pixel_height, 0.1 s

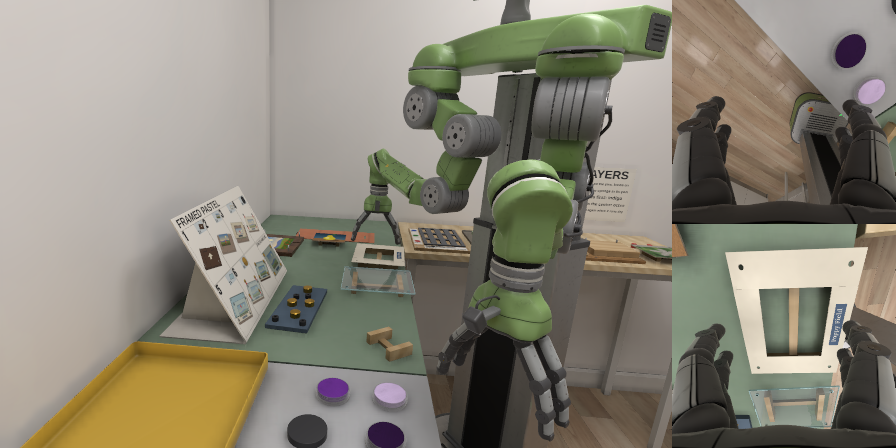R 149 395 1335, -1 100 0, 99 1 -14, 126, tips 18 -74 146, 18 74 147, -18 74 147, -18 -74 147. L 225 339 467, 0 100 0, -60 0 80, 126, tips 18 74 147, 18 -74 147, -18 -74 147, -18 74 147. Base. Camera 478, 1 26 97, 100 -4 0

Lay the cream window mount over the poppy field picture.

R379237081500500499500t500500500i500500500m500499500r500500500 L496387139
